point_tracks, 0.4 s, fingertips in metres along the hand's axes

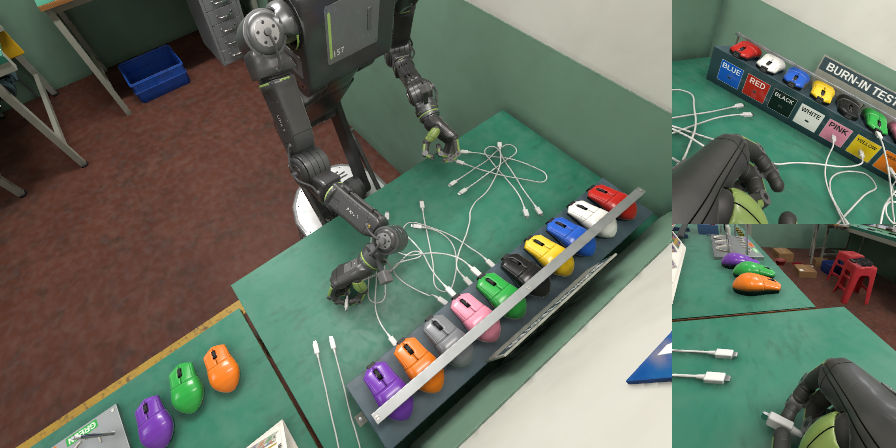R 27 209 848, 3 85 53, -100 0 6, 0, tips 19 36 106, 19 54 107, 6 44 64, -10 41 57, -21 40 52. L 294 -178 949, -27 96 3, -94 -27 20, 10, tips 17 -29 106, 17 -65 108, 6 -43 74, -10 -40 66, -21 -39 59. Base. Camera 855, -5 -48 -87
0: (344.5, 267.8, 0.785)
1: (349.2, 303.6, 0.848)
2: (341.5, 303.6, 0.849)
3 thumb: (0.019, 0.036, 0.106)
4 index: (0.019, 0.054, 0.107)
5 middle: (0.006, 0.044, 0.064)
6 ring: (-0.010, 0.041, 0.057)
7 little: (-0.021, 0.040, 0.052)
10: (447.5, 121.5, 0.946)
11: (430.9, 160.5, 0.952)
12: (441.2, 162.8, 0.946)
13 thumb: (0.017, -0.029, 0.106)
14 index: (0.017, -0.065, 0.108)
15 middle: (0.006, -0.043, 0.074)
16 ring: (-0.010, -0.040, 0.066)
17 little: (-0.021, -0.039, 0.059)
base: (0.000, 0.000, 0.000)

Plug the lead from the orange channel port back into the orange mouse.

0: (350.4, 245.2, 0.751)
1: (354.8, 284.3, 0.814)
2: (346.7, 284.3, 0.815)
3 thumb: (0.018, 0.041, 0.103)
4 index: (0.020, 0.049, 0.104)
5 middle: (0.006, 0.044, 0.063)
6 ring: (-0.011, 0.044, 0.055)
7 little: (-0.022, 0.042, 0.051)
10: (447.4, 121.3, 0.946)
11: (430.8, 160.3, 0.952)
12: (441.2, 162.6, 0.946)
15 middle: (0.006, -0.044, 0.074)
